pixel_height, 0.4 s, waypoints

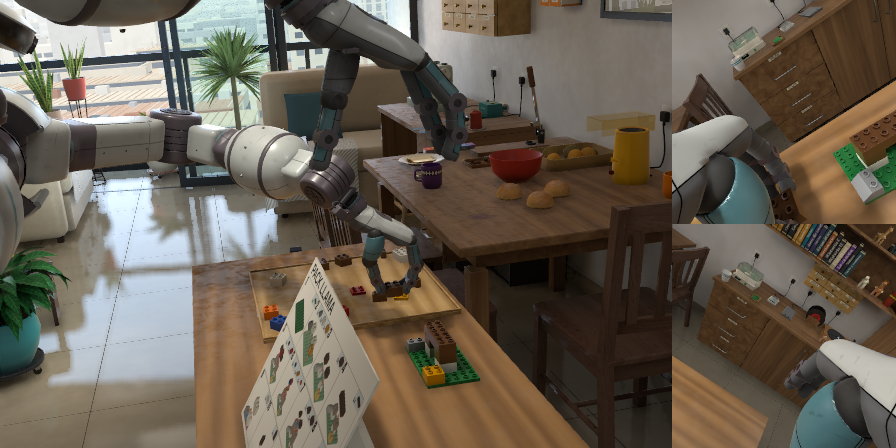R 40 178 827, 0 100 0, 98 0 21, 119, tips 21 -14 152, 30 130 154, 6 130 155. L 71 580 1410, -2 100 -1, -98 -2 -20, 26, tips 21 -34 153, 33 -80 154, 9 -80 154. Base. Camera 684, -2 30 95, 100 7 0

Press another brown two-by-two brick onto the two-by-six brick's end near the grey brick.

R383148506500500500500t500500500 L421296109500503499485t503475492i499511497m499513495 B500500500
